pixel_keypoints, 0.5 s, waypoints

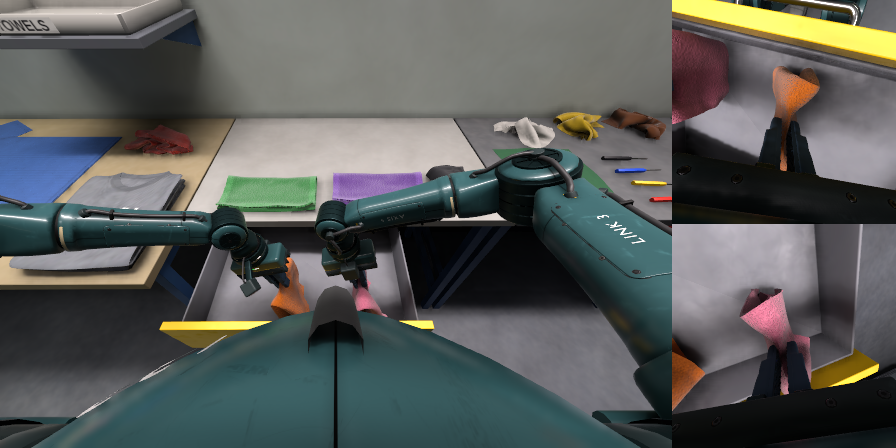R 57 140 581, 30 70 65, 95 -22 -21, 9. L -130 141 580, 30 64 71, -95 21 22, 8. Base. Head 0 50. Camera 1308, 0 -64 -77

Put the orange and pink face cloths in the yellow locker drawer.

R470563596489602578495599578 L387569594417603575424600576 B500500500
